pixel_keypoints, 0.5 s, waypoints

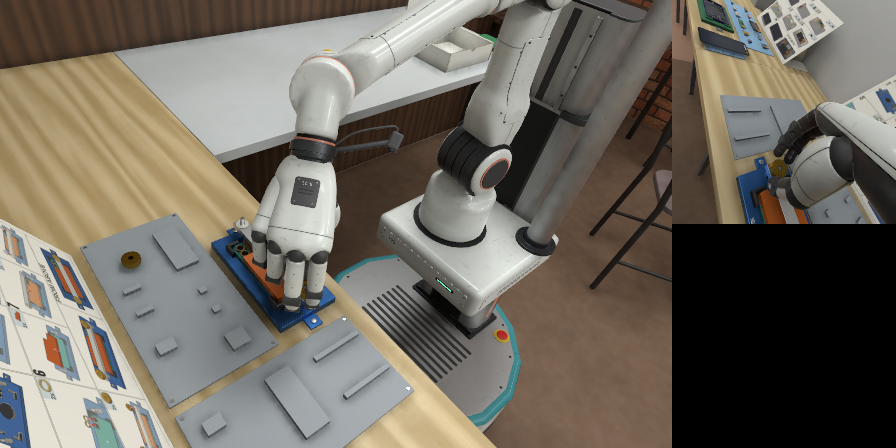R -46 93 710, -13 74 66, -12 65 -75, 31, tips 21 40 177, 34 93 178, 9 93 178, -14 57 94, -30 56 85. Base. Camera 616, 12 -73 -67

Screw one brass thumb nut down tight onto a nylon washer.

R476502502467568503471611500t500500500i500501500m500500500r500500500l501500500 B500500500
